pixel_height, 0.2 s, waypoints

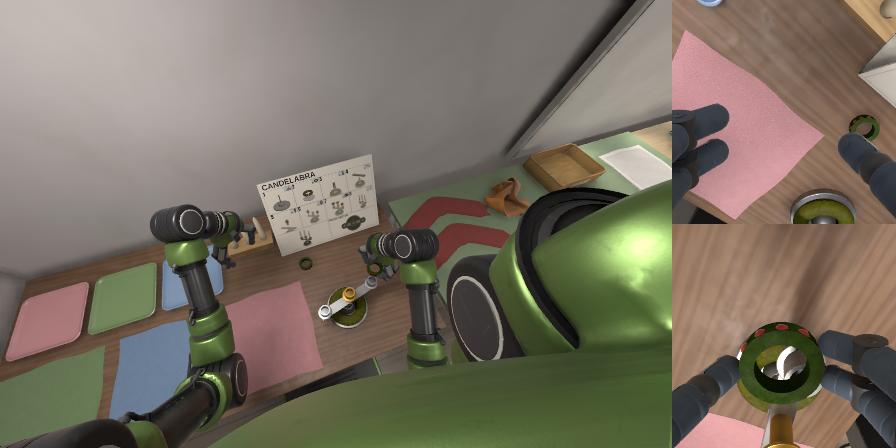R 122 704 284, 1 100 -3, 76 -2 -65, 45, tips 0 -34 146, 12 28 146, -12 28 146. L -277 648 311, -1 100 -4, 60 4 80, 65, tips 0 42 146, 12 -40 147, -12 -41 147. Base. Head -20 58. Camera 889, 0 85 53, 100 0 0

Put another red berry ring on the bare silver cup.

R373274180500500500485t500511498i500491498m500492498 L225236239501489501501t500500500i500500500m500499500 B500500500 E499500
